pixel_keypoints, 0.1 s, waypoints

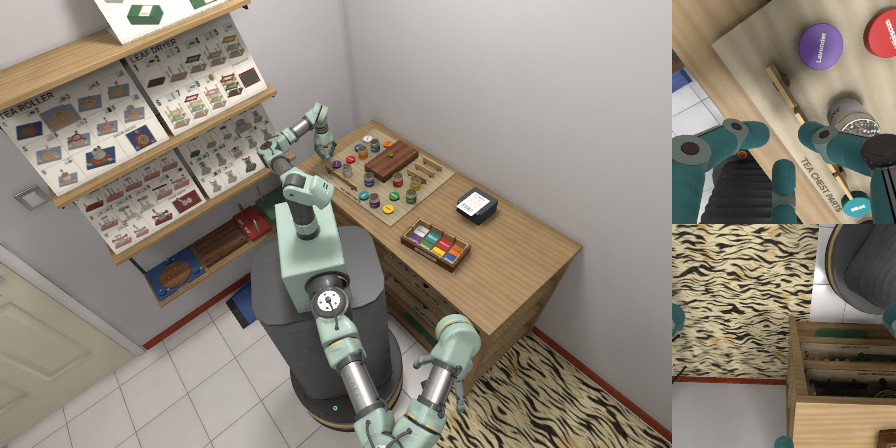R 291 390 996, 14 63 76, -17 -74 65, 142, tips 0 -82 147, 71 41 147, -71 41 147. L -41 -320 1818, 14 64 76, 76 -56 33, 25, tips 0 20 147, 18 -10 147, -18 -10 147. Base. Camera 1306, -14 -63 -76

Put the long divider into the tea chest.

R615697500622771500600678500 L485367502493394502486401502t500500500i500500500m500500500 B500500500
